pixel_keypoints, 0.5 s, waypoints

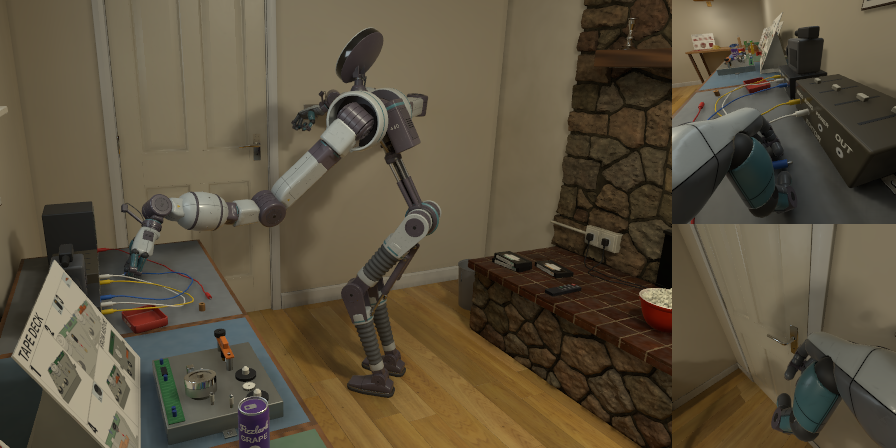R -191 -493 2892, -35 91 -22, -79 -17 58, 14, tips 24 35 133, 26 83 135, 9 55 93. L -680 169 1778, -43 90 7, -41 -26 87, 16, tips 24 -32 133, 26 -82 135, 9 -54 91. Base. Camera 1446, 1 -96 -28

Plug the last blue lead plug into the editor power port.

R471331500466361500461360500 L313506502298554500299557505t500499500i500500500m500500501 B500500500
